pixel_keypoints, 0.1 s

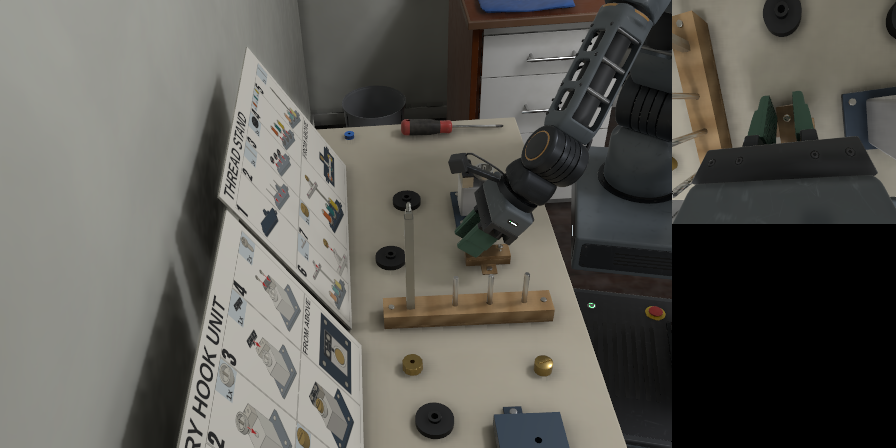R 211 25 1147, -55 65 52, 1 -63 78, 23. Base. Camera 807, -8 -77 -63

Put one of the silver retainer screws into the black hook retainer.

R684446501633528509631516494 B500500500
